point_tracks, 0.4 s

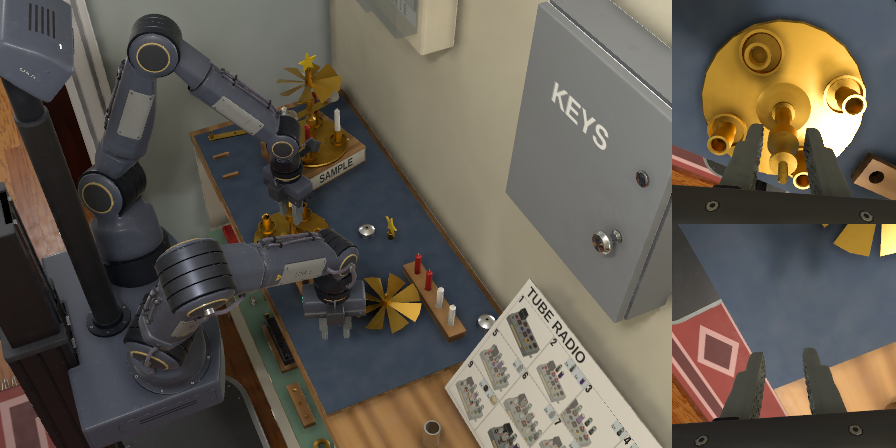R -1 202 1530, 3 68 73, 100 -6 2, 29. L -100 -22 1799, 3 69 73, 71 50 -50, 32. Base. Camera 1386, -3 -69 -73
0: (332.8, 290.5, 1.442)
1: (321.5, 330.8, 1.530)
2: (347.6, 329.1, 1.531)
10: (286.3, 173.6, 1.712)
11: (298.1, 218.8, 1.787)
12: (282.1, 207.2, 1.812)
base: (0.000, 0.000, 0.000)

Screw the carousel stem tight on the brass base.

0: (332.7, 290.4, 1.442)
1: (321.4, 330.7, 1.530)
2: (347.5, 329.0, 1.531)
10: (286.0, 173.5, 1.712)
11: (301.3, 212.0, 1.800)
12: (277.8, 213.9, 1.798)
